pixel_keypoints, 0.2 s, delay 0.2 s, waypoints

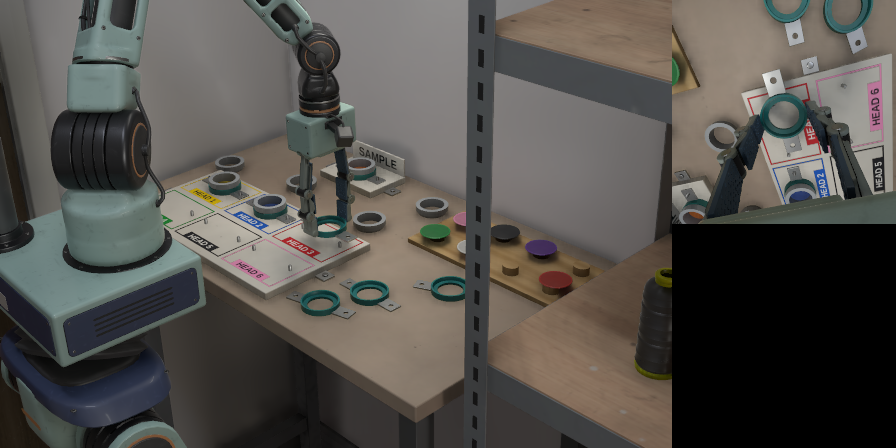R -14 -14 1751, 6 89 46, -74 34 -57, 59. Base. Camera 876, -5 -88 -47

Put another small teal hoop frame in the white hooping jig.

R479388523500476521466498524 B500500500
